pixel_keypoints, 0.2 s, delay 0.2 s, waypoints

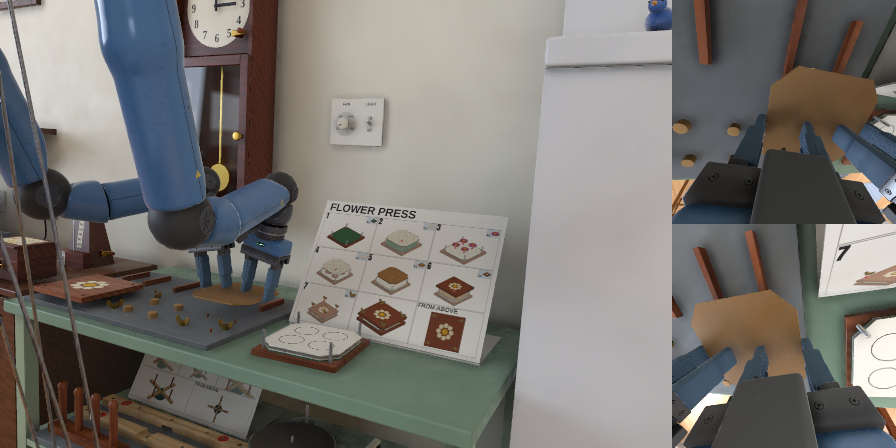R -168 142 1168, -23 95 21, 86 30 -42, 48. L -268 131 1219, 12 99 3, 88 -9 -47, 48. Base. Camera 1105, 5 -99 -12

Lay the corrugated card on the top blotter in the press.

R465529434440604437464622436 L399516441418599440396601441 B500500500
